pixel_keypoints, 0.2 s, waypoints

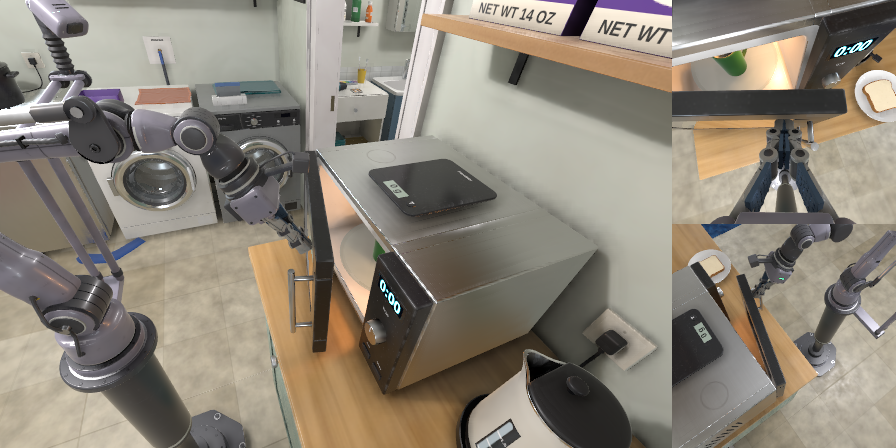R -60 32 536, 50 64 59, 9 64 -77, 0. Camera 1531, 7 -77 -63

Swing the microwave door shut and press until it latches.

R438458499480521506481531507
